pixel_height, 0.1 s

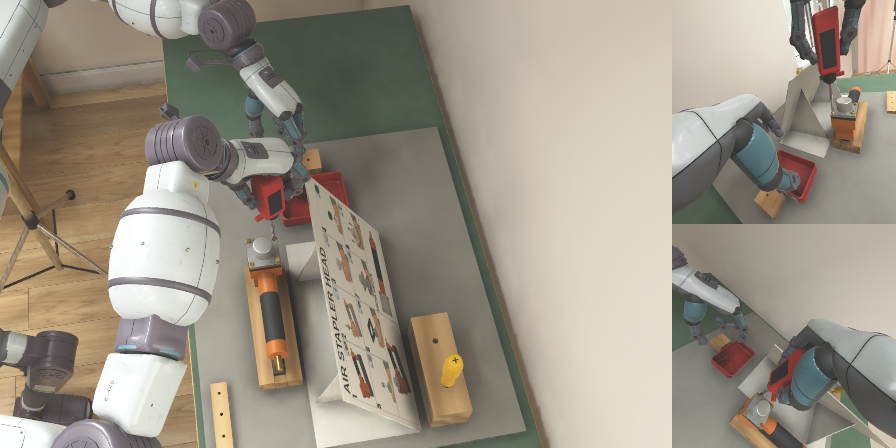R -95 1155 729, 2 100 1, 92 -2 39, 36, tips 13 29 152, 30 82 154, 7 88 154. L -87 1273 904, 5 93 -35, -81 24 53, 48, tips 22 -11 153, 22 -104 155, 9 -54 93. Base. Camera 1465, 2 87 50, 100 -2 0

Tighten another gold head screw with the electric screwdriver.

R267193304499502501485t516538488i500479493m500482495 L278147191500500500499t500501500i500500500m500500500 B500500500
